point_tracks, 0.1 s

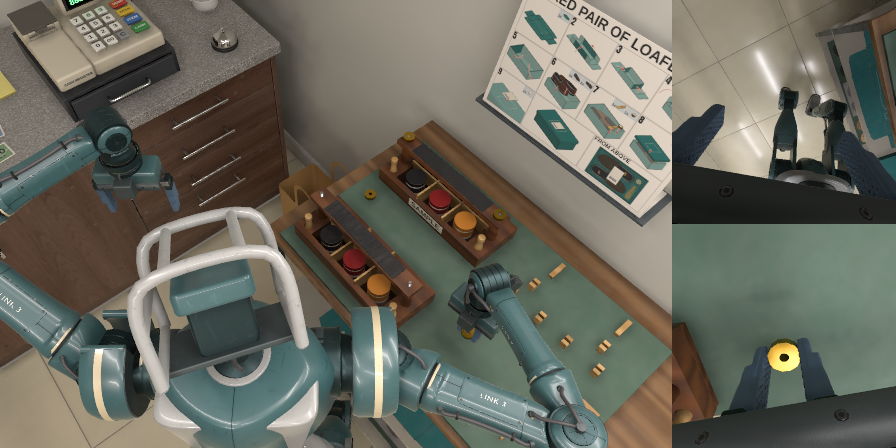R 285 229 1242, 1 58 81, 70 58 -42, 27. L -370 -38 1117, 1 55 83, 100 -1 0, 110. Base. Camera 1254, 0 -55 -83
0: (479.0, 303.6, 1.144)
1: (459.5, 322.7, 1.252)
2: (476.9, 337.1, 1.232)
10: (123.7, 163.6, 1.017)
11: (176.7, 202.8, 1.118)
12: (109.1, 203.7, 1.117)
base: (0.000, 0.000, 0.000)

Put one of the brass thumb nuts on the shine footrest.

0: (470.7, 285.7, 1.134)
1: (456.4, 312.4, 1.233)
2: (464.7, 317.4, 1.226)
10: (123.6, 163.6, 1.017)
11: (176.7, 202.8, 1.117)
12: (109.1, 203.7, 1.117)
